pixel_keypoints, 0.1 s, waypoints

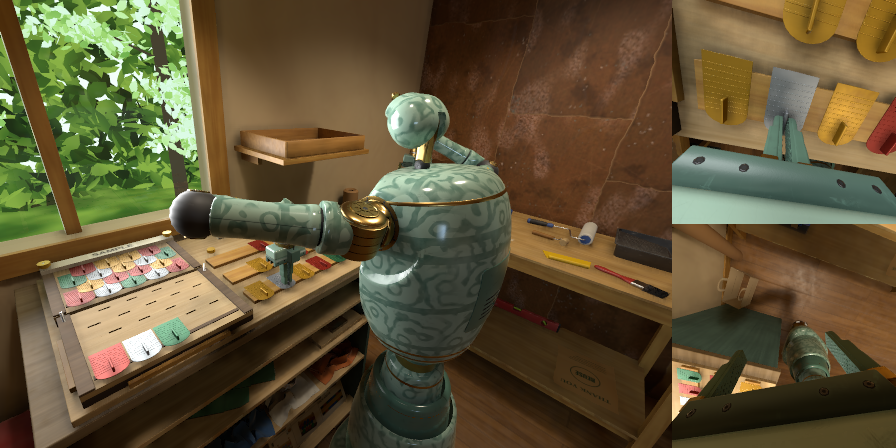R 324 -167 1261, -7 92 39, 97 16 -19, 110. L -150 166 907, -5 92 39, 69 -25 68, 6. Base. Camera 567, 6 -92 -40

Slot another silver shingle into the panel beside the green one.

R580397500 L450527500452579496447582503 B500500500
